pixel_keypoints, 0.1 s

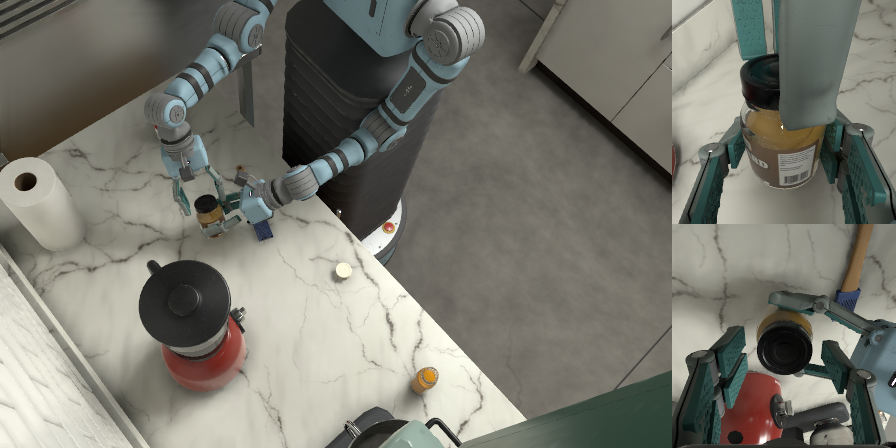R -288 -54 1359, 17 71 69, 95 -30 7, 68. L -279 -8 1405, -89 35 30, -2 -69 73, 58. Camera 1363, 9 -41 -91

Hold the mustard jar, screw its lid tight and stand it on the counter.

R341372489341448489381429488 L421465499378478497374509502
